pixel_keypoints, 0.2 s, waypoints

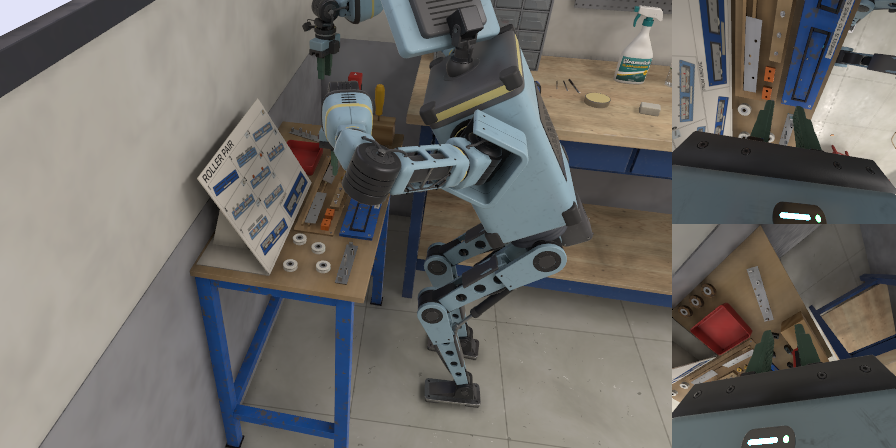R -37 -493 1852, -2 80 60, 53 -50 69, 31. L 17 -138 1465, 0 79 61, 98 14 -17, 28. Base. Camera 951, 1 -79 -61

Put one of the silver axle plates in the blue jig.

R484230505482287506489281502 L506372493513434494498432493 B500500500
